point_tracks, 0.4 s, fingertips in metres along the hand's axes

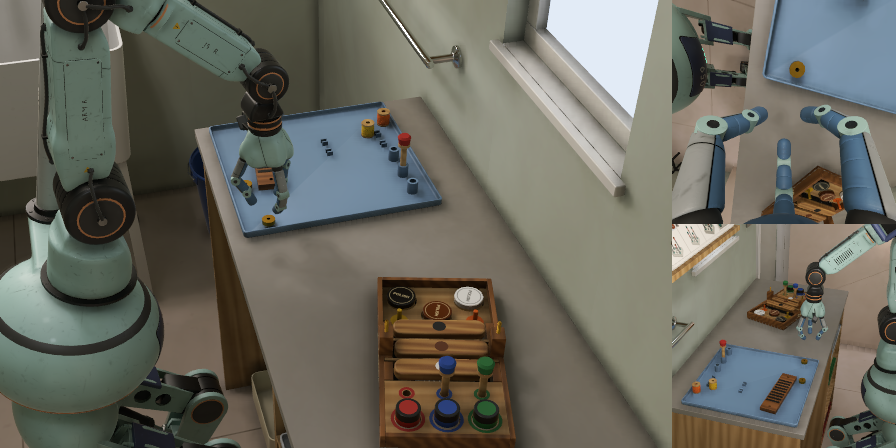R -122 -48 1824, 0 79 61, 100 -2 1, 44, tips 0 -30 146, 26 15 147, -26 15 147. Base. Camera 1189, 0 -79 -61
0: (264.9, 141.3, 1.751)
1: (250.5, 197.2, 1.824)
2: (285.5, 196.6, 1.825)
3 thumb: (0.000, -0.030, 0.146)
4 index: (0.026, 0.015, 0.147)
5 middle: (-0.026, 0.015, 0.147)
base: (0.000, 0.000, 0.000)

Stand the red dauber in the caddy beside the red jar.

0: (243.9, 117.0, 1.826)
1: (230.9, 172.4, 1.896)
2: (264.4, 169.7, 1.903)
3 thumb: (0.000, -0.029, 0.146)
4 index: (0.025, 0.016, 0.146)
